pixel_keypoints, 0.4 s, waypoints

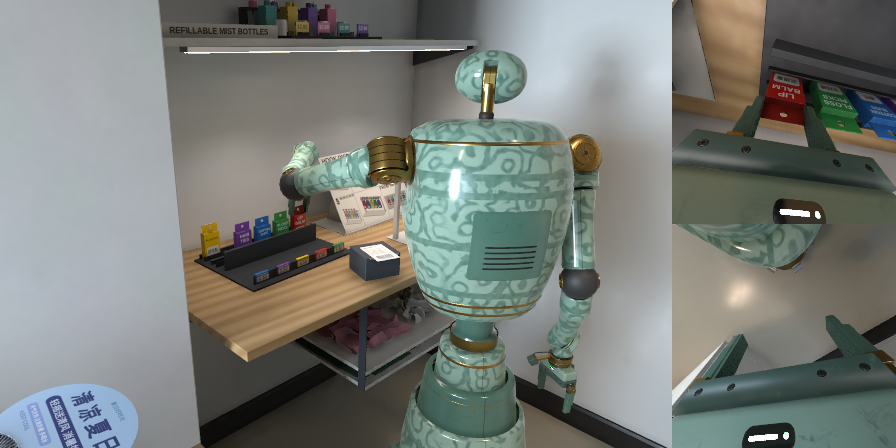R 669 530 1629, -1 94 33, -27 -32 91, 110. L -132 -48 1856, -14 89 44, -70 23 -68, 54. Base. Camera 1500, 1 -94 -33

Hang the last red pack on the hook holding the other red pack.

R721705500 L470404486459454488472450484
